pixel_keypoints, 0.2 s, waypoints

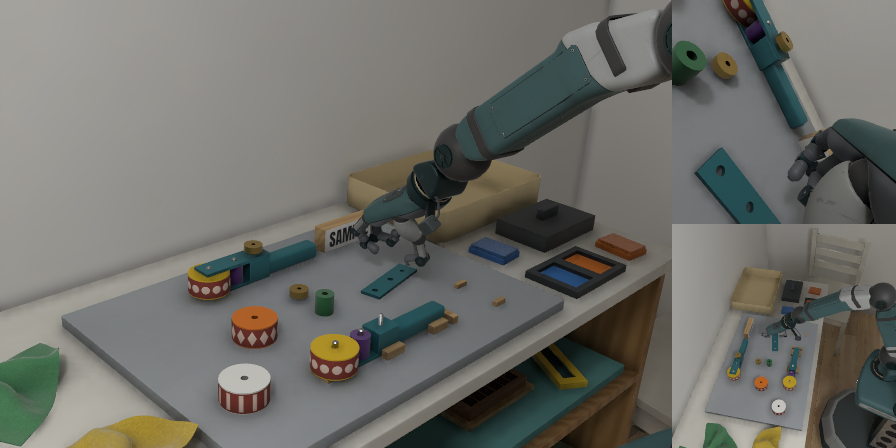R 84 53 1213, 11 80 59, -84 -25 49, 28, tips 17 17 107, 16 76 107, 6 43 74. Camera 1400, 4 -92 -40

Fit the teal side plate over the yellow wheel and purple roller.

R549470506570574506539559507t500499500i500501500m500500500
